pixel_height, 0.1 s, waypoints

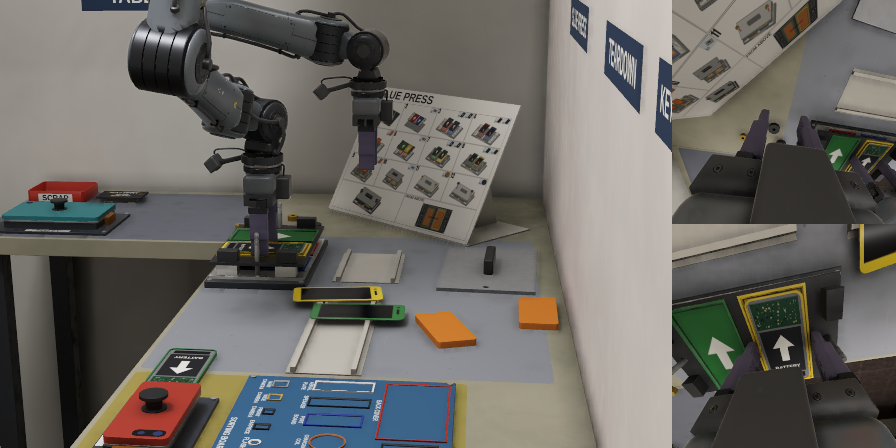R -125 500 1818, 0 100 0, -12 0 -99, 75. L 56 413 2070, 0 100 0, -13 0 -99, 42. Base. Camera 556, 0 25 97, 100 1 0

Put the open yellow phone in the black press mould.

R264241055500498500501 L367160143499500500500 B500500500
